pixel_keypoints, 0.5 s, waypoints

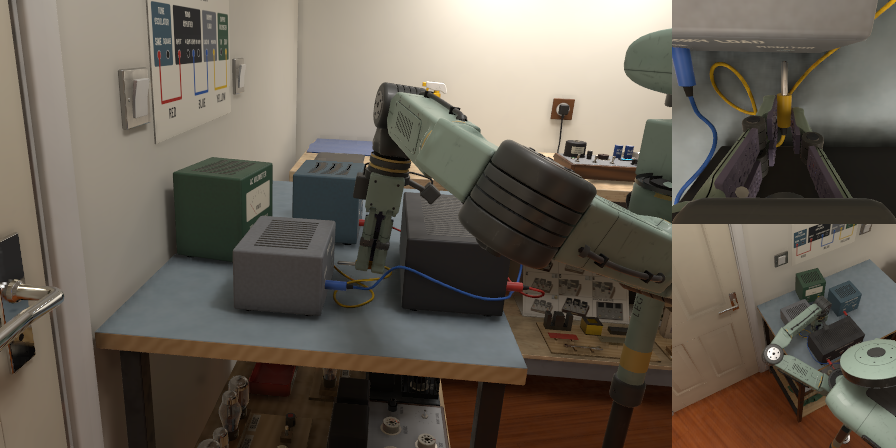R 57 57 913, -16 94 32, 9 -31 95, 13. Base. Camera 386, 4 -95 -31

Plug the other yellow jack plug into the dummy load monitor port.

R540445501527553508527546495 B500500500
